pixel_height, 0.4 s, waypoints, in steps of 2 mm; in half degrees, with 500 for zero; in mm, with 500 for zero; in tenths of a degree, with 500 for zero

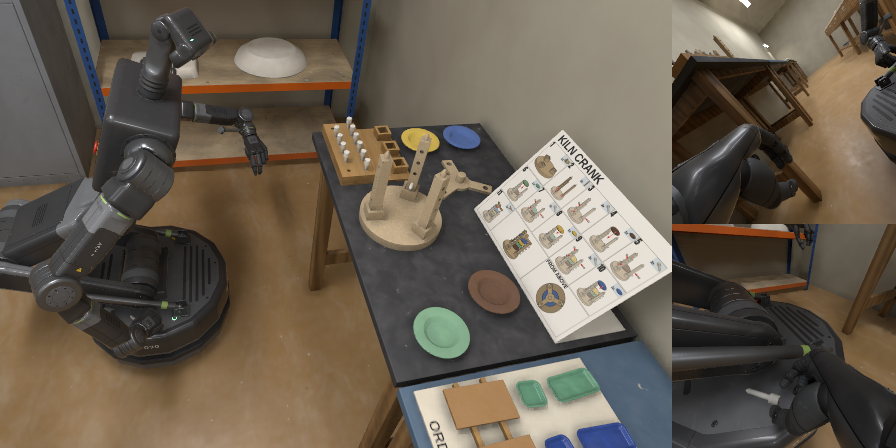R -492 1384 791, -45 84 31, 57 1 82, 15, tips 15 26 124, 15 67 125, 7 44 75, -9 40 66, -21 39 60. L -187 1217 1399, 21 88 -43, -39 47 79, 21, tips 15 -29 125, 23 -65 125, 6 -65 125, -10 -40 66, -21 -39 59. Base. Camera 1669, 8 73 68, 99 -11 0

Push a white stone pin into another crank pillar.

R140320141500500500501t500501499i500500500m500500500r500500500l501500500 L255170226500500500501t500500500m500500500r500501500l500500500 B500500500
